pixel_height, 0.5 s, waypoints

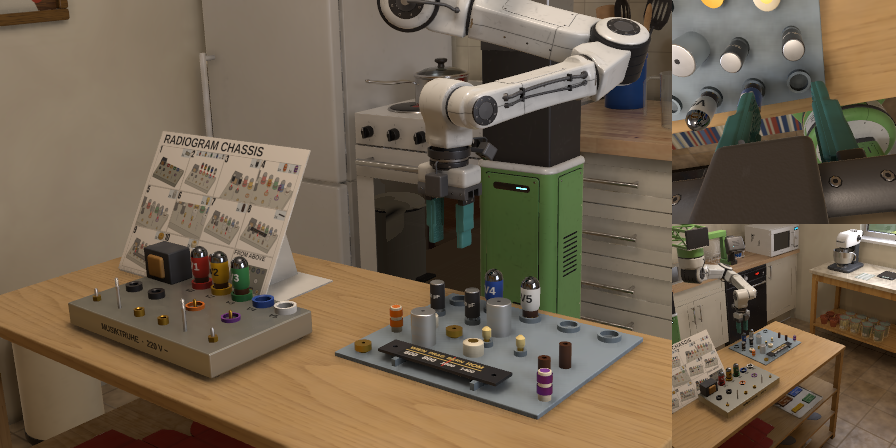R 166 465 1523, -1 100 0, -74 0 67, 46. Base. Camera 608, -1 27 96, 100 5 0

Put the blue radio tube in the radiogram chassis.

R493255107500500500500 B500500500
